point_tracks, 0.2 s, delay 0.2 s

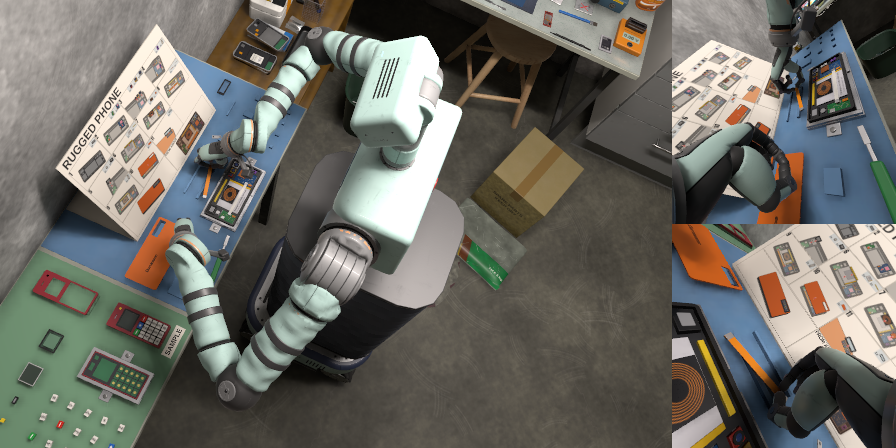R -326 -149 1615, -19 33 92, -98 -13 -16, 0, tips 15 30 91, 15 46 92, 5 37 58. L -354 39 1483, -18 36 92, 29 91 -30, 0, tips 14 -35 88, 16 -43 89, 6 -37 55. Base. Camera 2297, 17 -36 -92
0: (209.6, 144.6, 1.504)
1: (213.1, 166.0, 1.616)
2: (205.3, 164.9, 1.613)
3: (0.015, 0.030, 0.091)
4: (0.015, 0.046, 0.092)
5: (0.005, 0.037, 0.058)
10: (184.1, 221.1, 1.373)
11: (187.3, 243.1, 1.481)
12: (185.5, 235.5, 1.486)
13: (0.014, -0.035, 0.088)
14: (0.016, -0.043, 0.089)
15: (0.006, -0.037, 0.055)
base: (0.000, 0.000, 0.000)

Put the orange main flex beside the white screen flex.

0: (209.5, 143.5, 1.498)
1: (213.0, 165.1, 1.610)
2: (205.2, 163.9, 1.607)
3: (0.015, 0.032, 0.090)
4: (0.016, 0.044, 0.091)
10: (184.0, 221.2, 1.373)
11: (187.3, 243.2, 1.481)
12: (185.4, 235.5, 1.486)
13: (0.015, -0.036, 0.086)
14: (0.017, -0.042, 0.088)
15: (0.006, -0.037, 0.052)
